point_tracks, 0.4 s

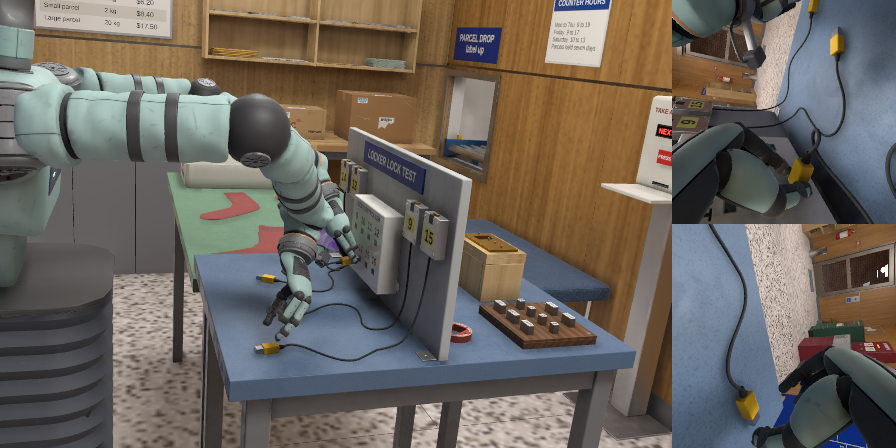R -96 161 1025, -55 84 0, 41 28 -87, 27, tips 13 12 104, 13 66 106, 5 36 62. L 30 63 1276, 41 84 35, -30 -24 92, 4, tips 20 -28 104, 13 -50 106, 5 -38 53. Base. Camera 1338, 8 -96 -27
0: (315.5, 261.8, 1.025)
1: (268.8, 319.6, 1.046)
2: (278.6, 331.9, 1.005)
3: (0.013, 0.012, 0.104)
4: (0.013, 0.066, 0.106)
5: (0.005, 0.036, 0.062)
10: (324.7, 203.1, 1.233)
11: (348.6, 253.5, 1.287)
12: (352.4, 256.9, 1.265)
13: (0.020, -0.028, 0.104)
14: (0.013, -0.050, 0.106)
15: (0.005, -0.038, 0.053)
base: (0.000, 0.000, 0.000)

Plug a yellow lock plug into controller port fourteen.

0: (315.4, 261.7, 1.025)
1: (268.7, 319.6, 1.046)
2: (278.6, 331.9, 1.005)
3: (0.013, 0.011, 0.104)
4: (0.013, 0.067, 0.106)
5: (0.006, 0.036, 0.063)
10: (324.9, 202.5, 1.232)
11: (347.1, 254.0, 1.284)
12: (349.8, 257.4, 1.266)
13: (0.017, -0.037, 0.101)
14: (0.015, -0.039, 0.102)
